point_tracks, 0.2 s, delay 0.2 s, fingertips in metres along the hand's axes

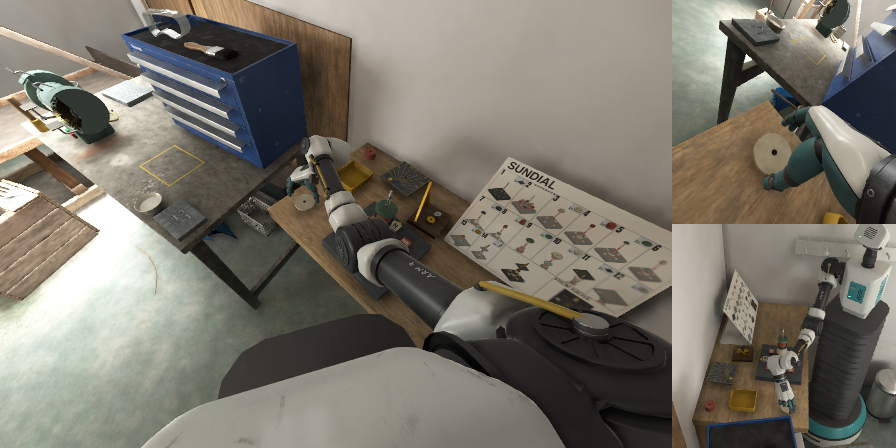R -114 -98 815, -4 63 78, -93 -30 20, 86, tips 15 -4 124, 24 97 126, 6 97 125, -10 40 66, -21 39 60. Base. Camera 679, 0 -57 -82
0: (299.8, 167.1, 0.722)
1: (316.4, 199.3, 0.804)
2: (289.1, 190.9, 0.826)
3 thumb: (0.015, -0.004, 0.124)
4 index: (0.024, 0.097, 0.126)
5 middle: (0.006, 0.097, 0.125)
6 ring: (-0.010, 0.040, 0.066)
7 little: (-0.021, 0.039, 0.060)
base: (0.000, 0.000, 0.000)

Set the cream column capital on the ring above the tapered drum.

0: (300.4, 167.4, 0.721)
1: (317.0, 199.6, 0.803)
2: (289.6, 191.1, 0.825)
4 index: (0.024, 0.098, 0.126)
7 little: (-0.021, 0.039, 0.059)
